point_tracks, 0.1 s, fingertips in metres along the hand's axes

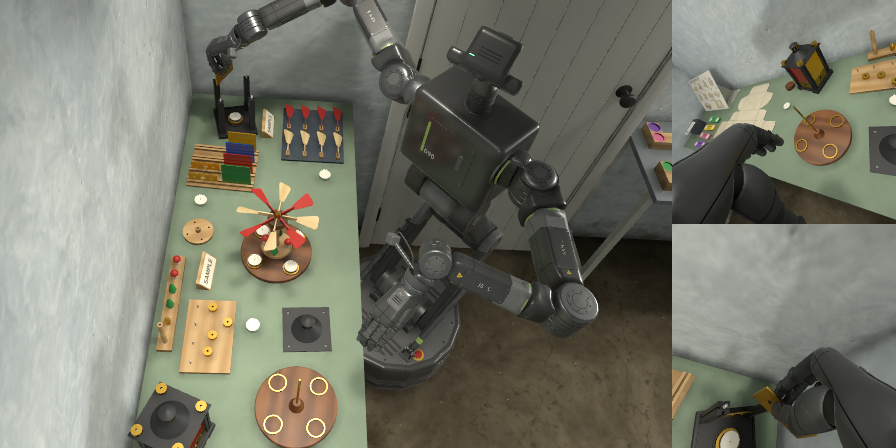R -359 -475 1864, -9 55 83, -95 -31 10, 0, tips 16 40 124, 22 54 126, 4 52 125, -13 49 122, -28 50 110. L 101 227 1369, -10 57 81, 73 -51 45, 96, tips 15 12 123, 21 -106 124, 4 -106 125, -13 -107 122, -28 -104 102. Base. Camera 1521, 10 -57 -81
0: (216.9, 39.2, 1.764)
1: (222.6, 71.2, 1.863)
2: (216.6, 69.3, 1.865)
3 thumb: (0.016, 0.040, 0.124)
4 index: (0.022, 0.054, 0.126)
5 middle: (0.004, 0.052, 0.125)
6 ring: (-0.013, 0.049, 0.122)
7 little: (-0.028, 0.050, 0.110)
10: (388.4, 297.8, 1.271)
11: (396.8, 307.9, 1.395)
12: (361.2, 337.7, 1.343)
13 thumb: (0.015, 0.012, 0.123)
14 index: (0.021, -0.106, 0.124)
15 middle: (0.004, -0.106, 0.125)
16 ring: (-0.013, -0.107, 0.122)
17 little: (-0.028, -0.104, 0.102)
base: (0.000, 0.000, 0.000)

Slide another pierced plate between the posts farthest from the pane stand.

0: (217.8, 36.6, 1.768)
1: (223.3, 68.8, 1.866)
2: (217.9, 66.3, 1.870)
3 thumb: (0.016, 0.054, 0.119)
4 index: (0.021, 0.044, 0.122)
5 middle: (0.004, 0.051, 0.124)
6 ring: (-0.012, 0.045, 0.120)
